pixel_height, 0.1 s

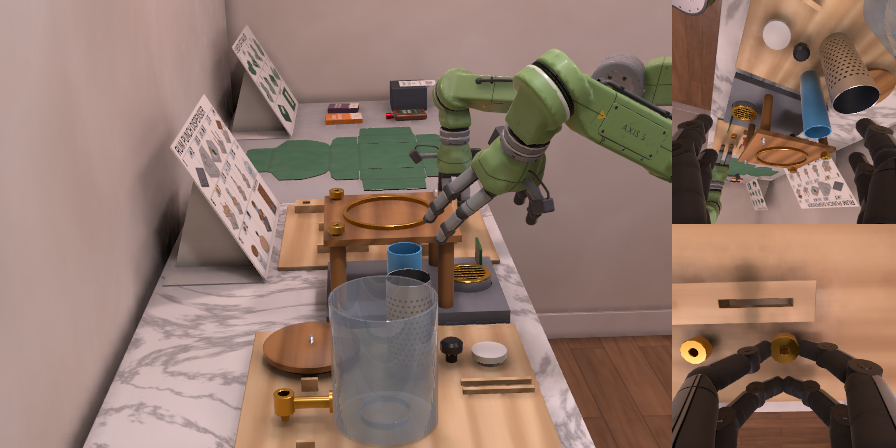R 215 656 1805, -1 100 0, 0 0 100, 19, tips 18 -17 146, 18 19 146, -18 4 142, -18 -7 142. L 188 455 1232, -24 82 52, -91 0 -42, 126, tips 18 74 146, 18 -74 147, -18 -74 147, -18 74 146. Base. Camera 697, -1 35 94, 100 4 0

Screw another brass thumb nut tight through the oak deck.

R453204058500500500485t500516493i500477491m500491495r500510496 L481215242t500499501i500500500m500500500r500500500 B500500500
